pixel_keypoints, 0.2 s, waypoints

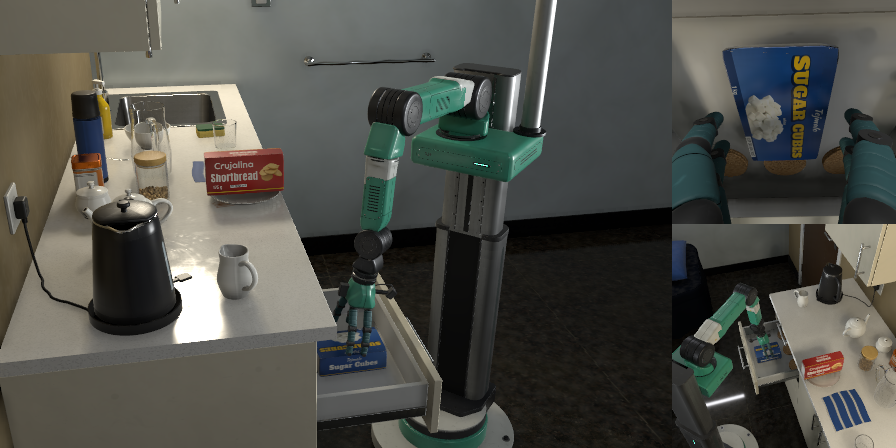R 33 269 1735, -22 91 35, 22 40 -89, 126, tips 18 -74 147, 18 75 147, -18 74 147, -18 -74 147. Camera 1654, 1 -91 -41

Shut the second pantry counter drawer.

R529568489510611489526657489t500499500i500500500m500500500r500500500
